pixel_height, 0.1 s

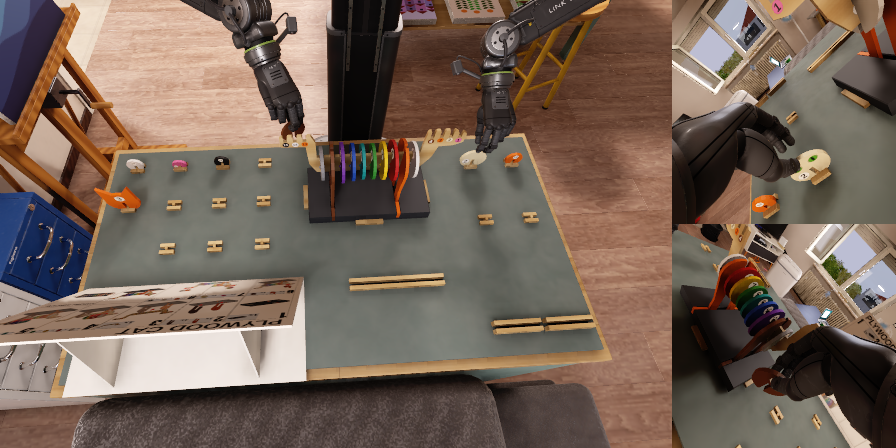R -79 538 503, 5 99 -9, 51 -11 -86, 1, tips 12 32 104, 20 46 105, 5 47 105, -8 34 49, -18 35 44. L 327 623 524, 1 98 -19, -6 19 98, 16, tips 13 -25 105, 20 -53 106, 5 -53 106, -8 -34 55, -19 -34 49. Base. Camera 710, 1 89 46, 100 -1 0

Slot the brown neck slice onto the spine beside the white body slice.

R312113203500477499499t502512495i498493497m500495498r499501499l500501499 L480143087500500500501t500499500m500500500r500500500l500500500 B500500500
